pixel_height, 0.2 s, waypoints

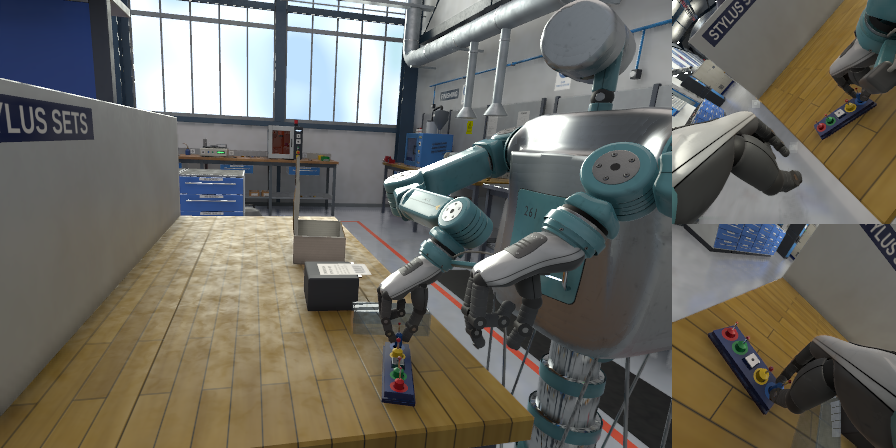R 123 324 618, 0 100 -1, -99 0 -12, 1, tips 15 35 124, 16 57 125, 6 45 63. L 206 227 437, 0 100 0, 100 0 3, 15, tips 15 -26 124, 15 -68 125, 6 -44 74. Base. Camera 365, 1 21 98, 100 -5 0

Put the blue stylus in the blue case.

R397339032500500500499t502508498i501493498 L495337137500501500499t500501500i500500500m500501499 B500500500
